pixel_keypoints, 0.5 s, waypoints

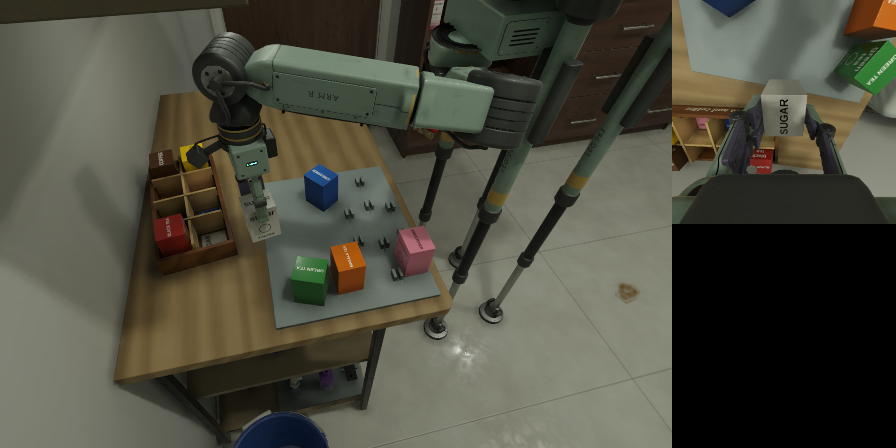R -141 -39 659, 0 66 75, 40 69 -60, 49. Base. Camera 1410, 1 -66 -75

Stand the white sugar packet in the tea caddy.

R376363485377441469407455506 B500501500
